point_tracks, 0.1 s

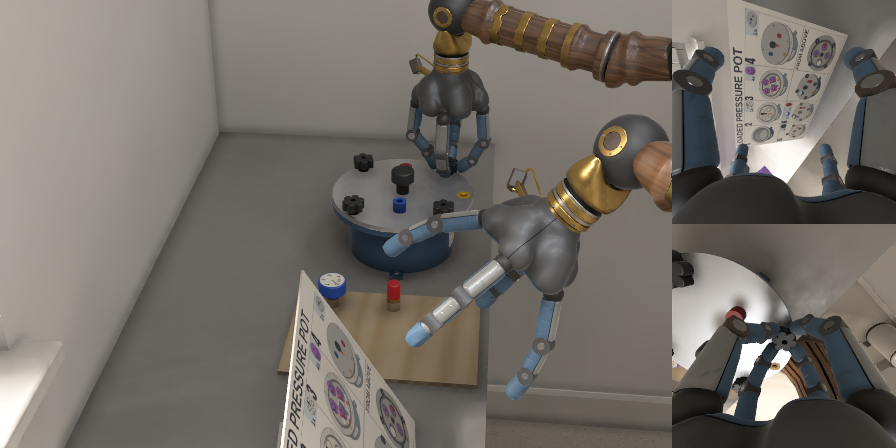R 198 -111 1989, 2 85 52, 96 13 -25, 26, tips 0 -22 178, 26 -1 179, 0 24 178, -25 0 179. L 142 108 1328, -63 66 41, 45 -12 88, 195, tips 0 110 179, 110 0 179, 0 -110 179, -110 0 179. Base. Camera 1078, -2 -85 -52
0: (448.8, 98.8, 1.926)
1: (433.8, 158.9, 1.995)
2: (459.5, 161.9, 1.983)
3: (0.000, -0.022, 0.178)
4: (0.026, -0.001, 0.179)
5: (0.000, 0.024, 0.178)
6: (-0.025, 0.000, 0.179)
10: (525.7, 248.2, 1.278)
11: (485.2, 297.3, 1.423)
12: (419.7, 332.8, 1.233)
13: (0.000, 0.110, 0.179)
14: (0.110, 0.000, 0.179)
15: (0.000, -0.110, 0.179)
16: (-0.110, 0.000, 0.179)
base: (0.000, 0.000, 0.000)

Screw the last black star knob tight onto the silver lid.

0: (448.9, 98.7, 1.926)
1: (437.6, 159.3, 1.992)
2: (455.8, 161.3, 1.984)
3: (0.000, -0.021, 0.177)
4: (0.024, -0.001, 0.178)
5: (0.000, 0.022, 0.177)
6: (-0.023, 0.000, 0.178)
10: (525.8, 248.0, 1.278)
11: (485.3, 297.2, 1.423)
12: (419.8, 332.5, 1.233)
